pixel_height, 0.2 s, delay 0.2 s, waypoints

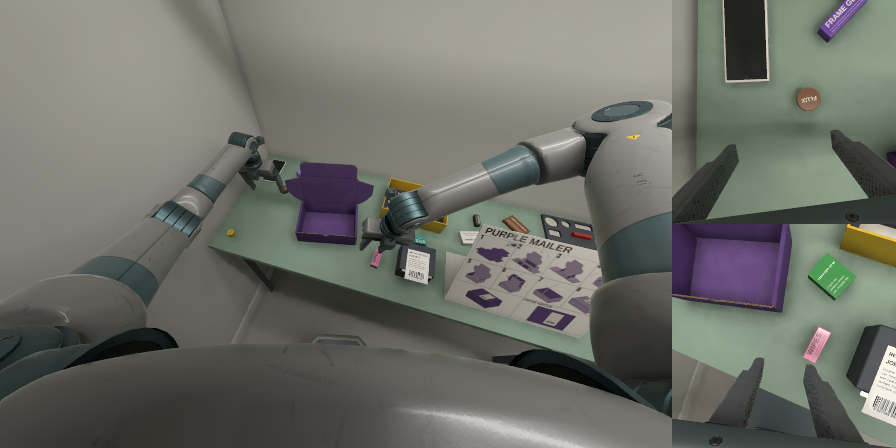R 114 644 321, -16 98 15, 98 17 -8, 50. L -293 728 648, 3 99 17, 99 0 -14, 116. Base. Head 3 57. Camera 807, 0 84 54, 100 0 0

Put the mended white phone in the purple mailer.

R371247163 L267187081501500500500 B514511491
